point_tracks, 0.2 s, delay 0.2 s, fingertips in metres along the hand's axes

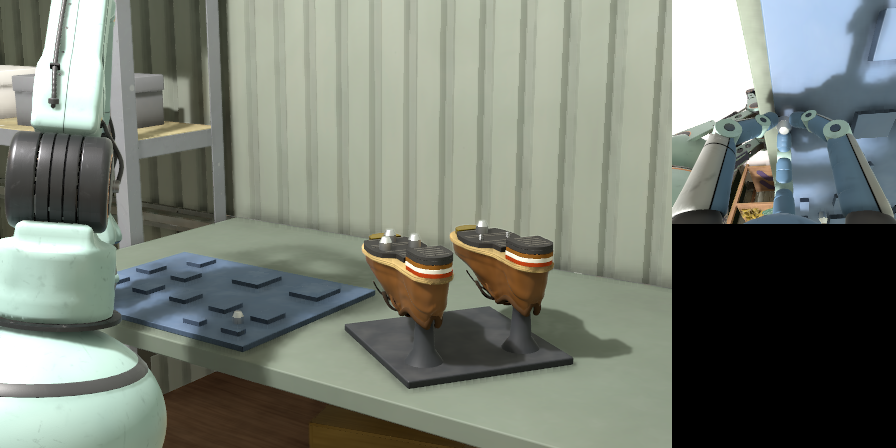R -402 121 1660, 1 97 23, 95 -8 31, 16, tips 0 -16 146, 14 8 147, -14 8 147. Base. Camera 1295, -1 -97 -23
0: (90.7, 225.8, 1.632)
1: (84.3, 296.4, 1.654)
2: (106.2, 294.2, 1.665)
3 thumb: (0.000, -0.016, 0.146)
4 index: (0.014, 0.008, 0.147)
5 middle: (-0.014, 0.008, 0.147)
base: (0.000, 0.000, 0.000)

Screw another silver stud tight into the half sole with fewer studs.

0: (90.6, 225.9, 1.632)
1: (89.2, 295.9, 1.657)
2: (101.4, 294.7, 1.663)
3 thumb: (0.000, -0.009, 0.143)
4 index: (0.003, 0.002, 0.142)
5 middle: (-0.004, 0.002, 0.141)
